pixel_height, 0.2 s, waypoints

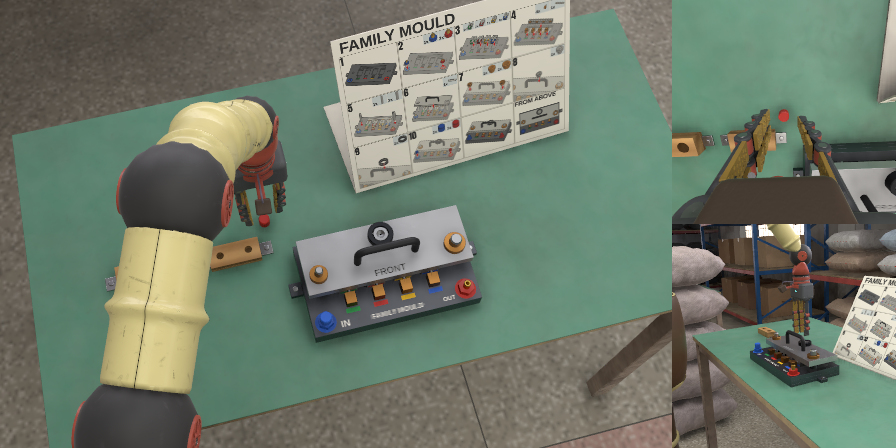R -119 1369 642, 0 100 0, 97 0 24, 42. Base. Camera 1433, 1 91 41, 100 -1 0

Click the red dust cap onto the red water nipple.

R262208053
